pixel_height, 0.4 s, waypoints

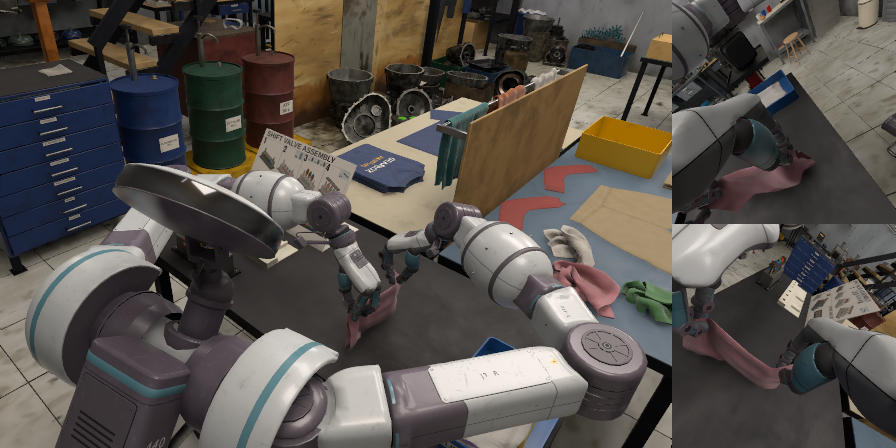R 209 803 1018, 1 100 1, -76 0 65, 7, tips 21 58 149, 31 73 156, 6 99 154. L 90 806 886, 0 100 -1, -76 0 65, 0, tips 21 -45 155, 30 -62 155, 6 -60 154. Base. Camera 941, 3 53 85, 100 -5 0

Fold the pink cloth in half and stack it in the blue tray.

R417290130500500500493t503508497i499492498m500500500 L374326127500501500500t502482495i499509496m501504497 B500500500
